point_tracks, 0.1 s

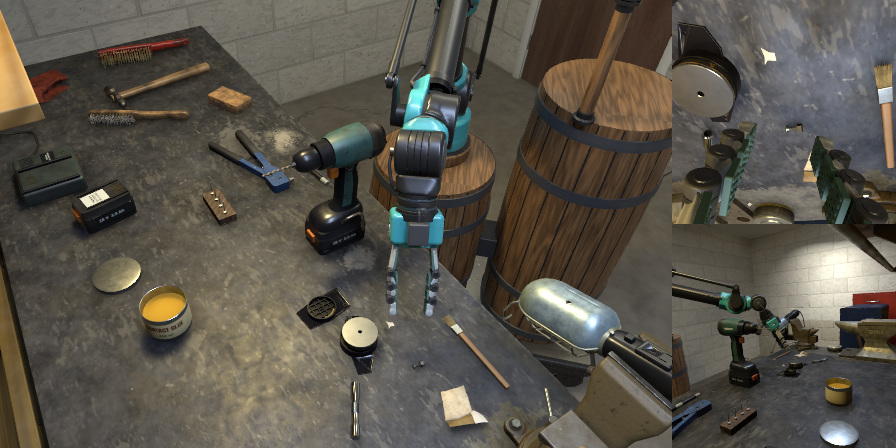R 127 134 930, -2 96 28, 100 3 -3, 46. Camera 829, 1 -72 -69
0: (414.2, 234.4, 0.896)
1: (390.4, 301.1, 0.930)
2: (429.4, 302.4, 0.929)

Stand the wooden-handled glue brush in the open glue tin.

0: (422.6, 234.2, 0.901)
1: (409.4, 302.7, 0.932)
2: (438.0, 299.9, 0.936)
